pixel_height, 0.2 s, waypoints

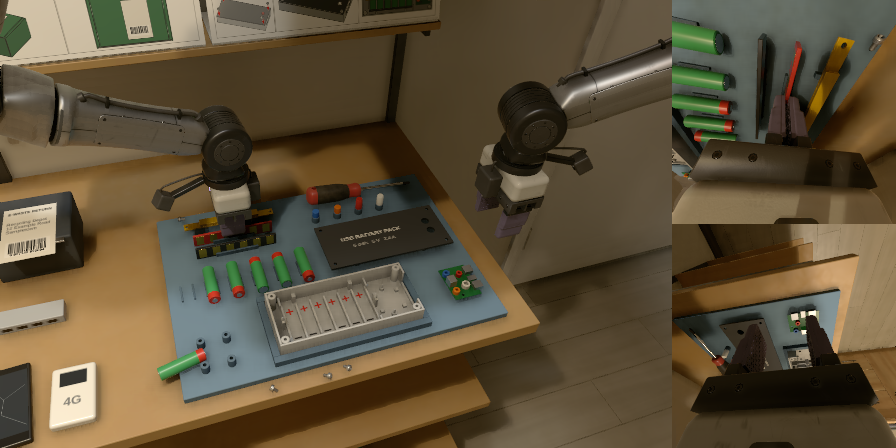R 271 564 615, 0 100 0, 32 0 -95, 51. L -144 645 657, 0 100 0, -32 0 95, 3. Base. Camera 688, 3 69 72, 100 -4 0

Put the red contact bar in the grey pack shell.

R497214123 L231221051500500500497 B500500500
